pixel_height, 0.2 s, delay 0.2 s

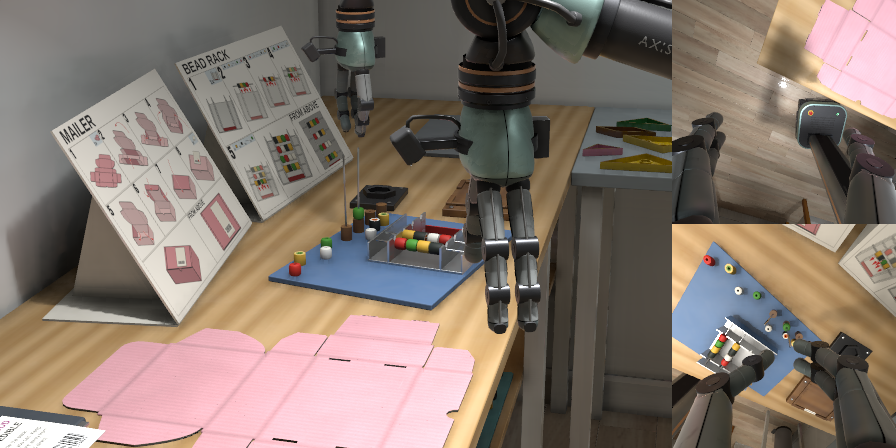R 23 409 1708, -1 100 0, -28 0 96, 20, tips 0 -19 146, 12 18 147, -12 18 146. L 121 337 857, 0 100 0, -8 0 100, 126, tips 0 75 145, 12 -74 147, -12 -74 147. Base. Camera 599, -1 32 95, 100 2 0

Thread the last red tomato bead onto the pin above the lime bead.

R332151165500476499501t500500500i500500500m500500500 L490277261 B500500500
